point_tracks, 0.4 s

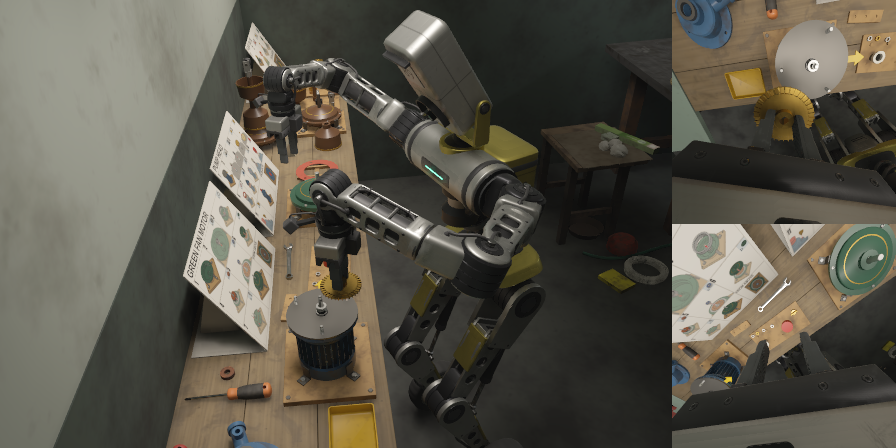R -126 -187 1533, 8 82 57, 42 -55 73, 44. L 8 109 1140, 8 82 57, 32 -57 76, 26. Base. Camera 1064, -8 -82 -57
0: (282.1, 111.6, 1.464)
1: (282.3, 158.7, 1.510)
2: (293.7, 147.8, 1.556)
10: (334.1, 228.8, 1.071)
11: (342.8, 270.4, 1.157)
12: (335.6, 285.0, 1.122)
base: (0.000, 0.000, 0.000)

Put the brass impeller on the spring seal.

0: (282.1, 111.5, 1.465)
1: (282.3, 158.7, 1.510)
2: (293.7, 147.8, 1.556)
10: (313.3, 221.1, 1.127)
11: (322.4, 265.7, 1.201)
12: (315.8, 270.7, 1.190)
